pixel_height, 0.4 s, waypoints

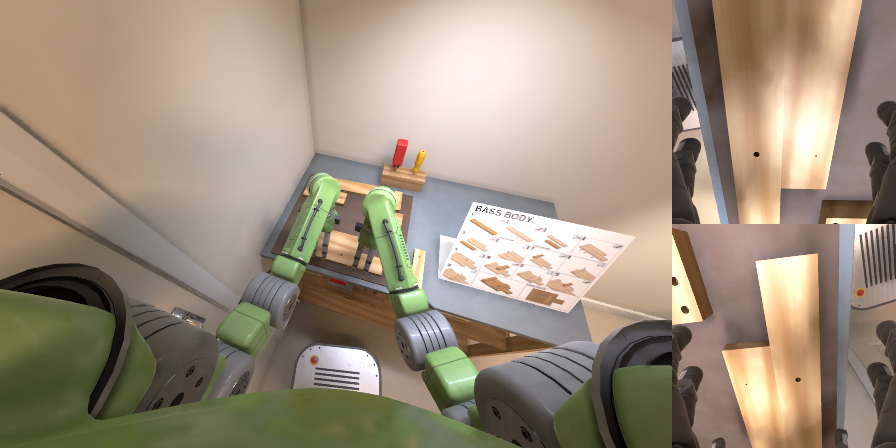R 107 689 348, 0 100 1, -39 1 -92, 126, tips 18 -77 144, 18 77 144, -18 77 144, -18 -77 144. L -35 709 417, 0 100 0, 30 0 95, 126, tips 19 78 144, 18 -77 144, -18 -78 145, -18 78 145. Base. Camera 794, 0 83 55, 100 0 0

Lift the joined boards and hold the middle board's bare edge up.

R373251118498504500499t500500500i500500500m500500500r500500500 L337239073500500499500t500500500i500500500m500499499r500500500 B500500500
